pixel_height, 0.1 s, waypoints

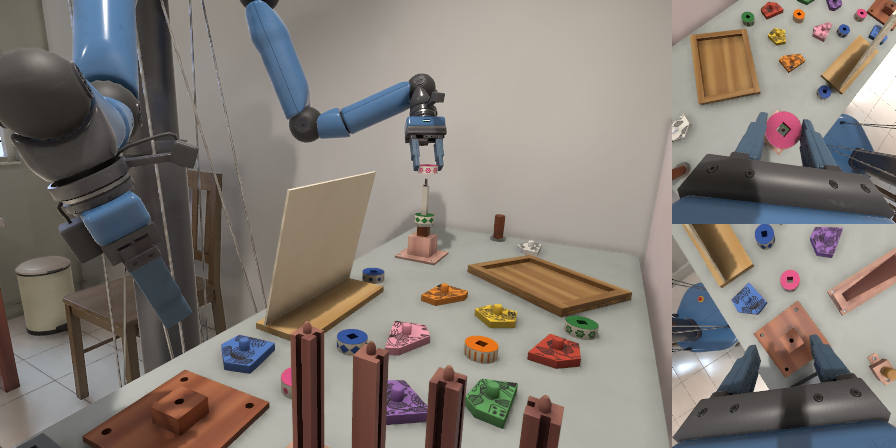R -186 191 429, 30 93 22, 58 0 -82, 70. L 224 112 1041, 1 82 -57, -100 1 -1, 46. Base. Camera 346, 0 24 97, 100 0 0

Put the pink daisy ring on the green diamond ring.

R162296155 L427164232500500500490
